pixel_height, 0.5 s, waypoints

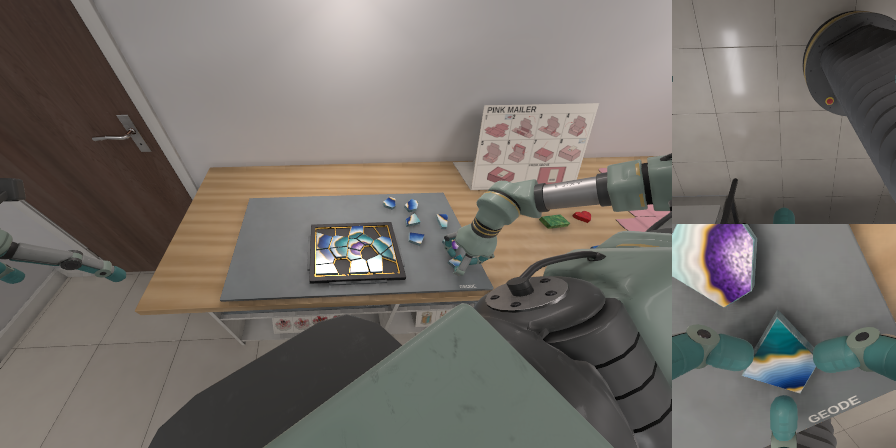R 356 584 370, 0 100 0, 47 0 -88, 40, tips 0 -29 133, 24 14 132, -24 14 132. L -380 294 126, 0 100 0, 86 0 52, 142, tips 0 82 147, 71 -41 147, -71 -41 147. Base. Head -31 48. Camera 610, 0 75 67, 100 0 0

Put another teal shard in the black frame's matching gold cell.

R458263020500500500499t500501500i499499501m501500501 L038303316 B500500500 E501500
